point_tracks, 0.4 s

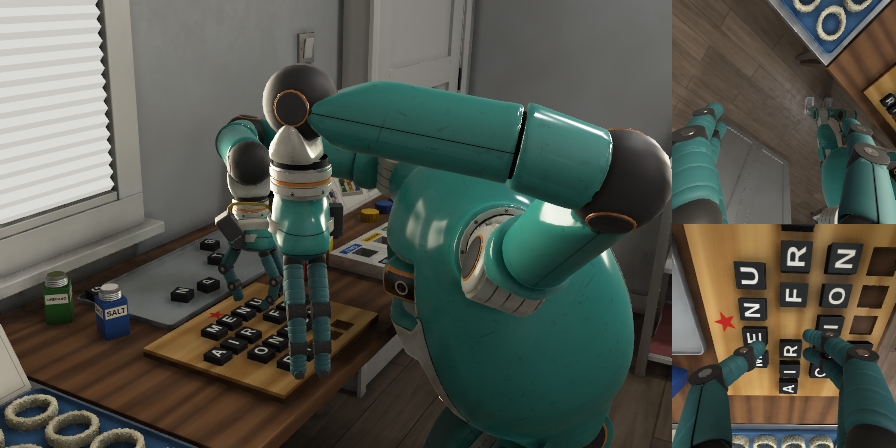R -142 123 1248, -1 95 32, 91 14 -39, 41, tips 0 -29 146, 12 28 147, -12 29 146. L -37 107 759, -2 94 33, -18 -33 93, 126, tips 0 75 145, 12 -74 147, -12 -74 147. Base. Camera 606, 2 -95 -32
0: (250.5, 228.6, 1.209)
1: (237.0, 291.4, 1.259)
2: (267.7, 297.9, 1.236)
3: (0.000, -0.029, 0.146)
4: (0.012, 0.028, 0.147)
5: (-0.012, 0.029, 0.146)
10: (299.6, 216.8, 0.720)
11: (290.6, 296.3, 0.827)
12: (309.4, 360.6, 0.691)
13: (0.000, 0.075, 0.145)
14: (0.012, -0.074, 0.147)
15: (-0.012, -0.074, 0.147)
base: (0.000, 0.000, 0.000)

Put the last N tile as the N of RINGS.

0: (205.6, 213.0, 1.289)
1: (193.3, 273.1, 1.337)
2: (223.4, 277.7, 1.319)
3: (0.000, -0.030, 0.146)
4: (0.012, 0.029, 0.147)
10: (299.6, 216.4, 0.720)
11: (290.6, 296.1, 0.827)
12: (309.4, 360.2, 0.691)
